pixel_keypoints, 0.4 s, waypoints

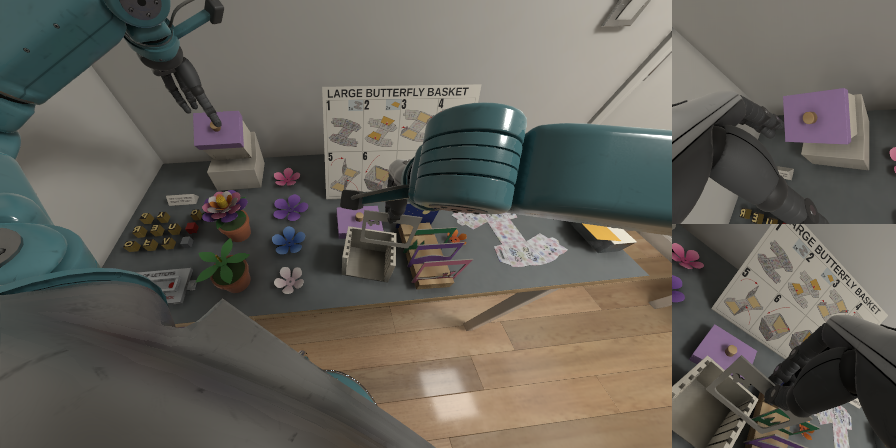R 99 -19 392, 1 57 82, 13 -81 57, 0, tips 15 39 124, 21 51 126, 3 51 125. L -274 -229 459, 14 56 82, 72 51 -47, 96, tips 15 12 123, 21 -106 124, 4 -106 125. Base. Camera 509, 0 -61 -79

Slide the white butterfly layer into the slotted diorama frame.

R552421483539506488540493488t501511496i499492497m501497498 L320225500 B500500500
